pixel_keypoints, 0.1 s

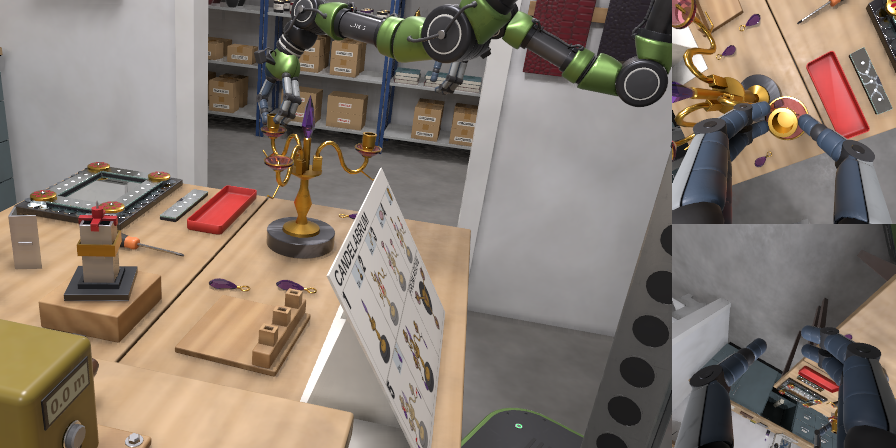R 266 -364 1629, -39 71 58, 25 69 -68, 38, tips 0 -28 146, 12 27 146, -12 27 146. L -137 -235 1395, -17 99 0, -74 -12 67, 31, tips 0 25 145, 12 -23 147, -12 -23 146. Base. Camera 602, 9 -91 -39

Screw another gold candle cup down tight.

R625227500597280499604296502t500501500i500500500m500500500 L447260500431340498444340502t500495500i500505500m500504500 B500500500
